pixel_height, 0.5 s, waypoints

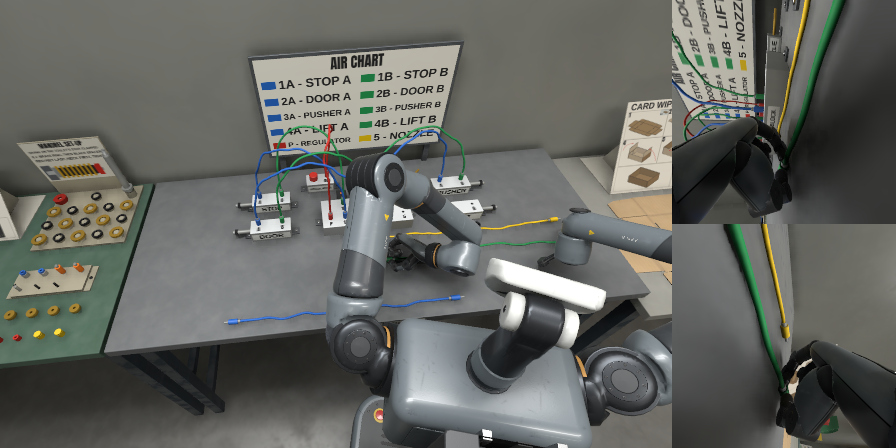R 696 847 627, 75 66 7, 6 -17 98, 0, tips 14 35 107, 25 58 109, 6 44 68, -13 40 60. L 121 847 563, -73 67 -10, 29 18 -94, 0, tips 15 -35 107, 25 -58 109, 6 -44 69, -13 -40 61. Base. Camera 854, -2 77 64, 100 3 0

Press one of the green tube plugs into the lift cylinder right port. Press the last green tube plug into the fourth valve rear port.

R583233032494500548500t506512494i499487491m500500496r500501497 L392253033506501451500t505491496i499511493m500500495r500499497 B500500500
